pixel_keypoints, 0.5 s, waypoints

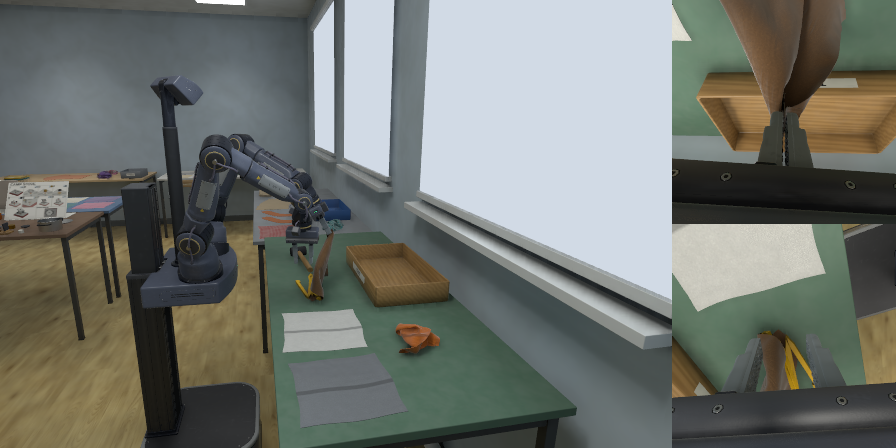R -116 129 1453, 1 94 35, -100 -2 7, 42. L -32 28 1645, 47 85 25, -6 -25 97, 2. Base. Camera 688, 0 -97 -25

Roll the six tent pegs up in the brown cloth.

R466505500 L472464493488499497488502490 B500500500
